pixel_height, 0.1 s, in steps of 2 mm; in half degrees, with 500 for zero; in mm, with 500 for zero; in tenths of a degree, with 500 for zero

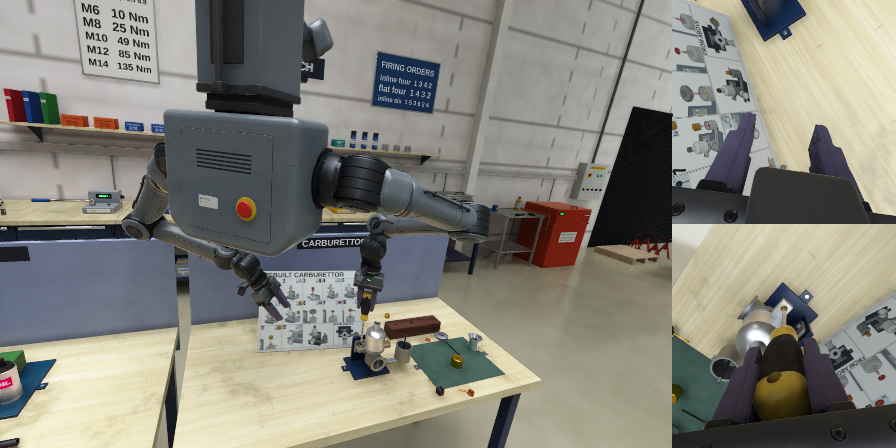R 151 550 946, 0 100 0, -95 0 31, 34. L -138 606 961, 58 81 9, -30 31 -90, 50. Base. Camera 841, 2 27 96, 100 -9 0

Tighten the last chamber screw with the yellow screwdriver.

R365303148500497500466 L281310118 B500500500
